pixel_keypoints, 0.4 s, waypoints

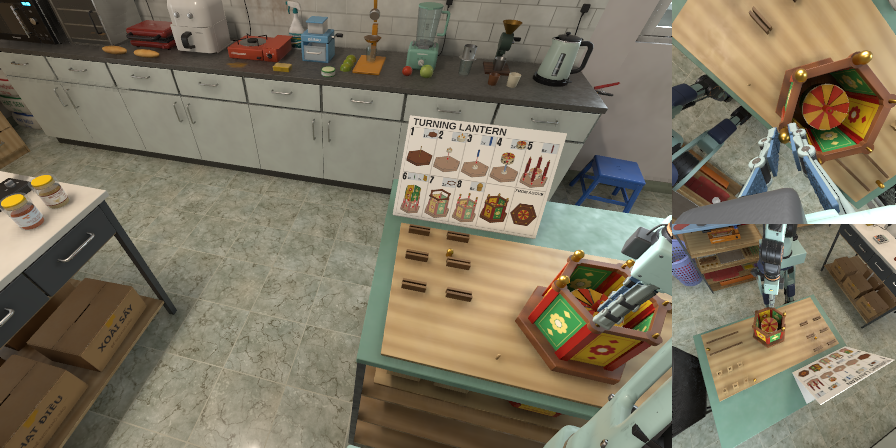R 467 151 560, 0 71 71, 70 -50 51, 17. Base. Camera 720, 0 -71 -71

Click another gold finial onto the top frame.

R815574515765643517770627509
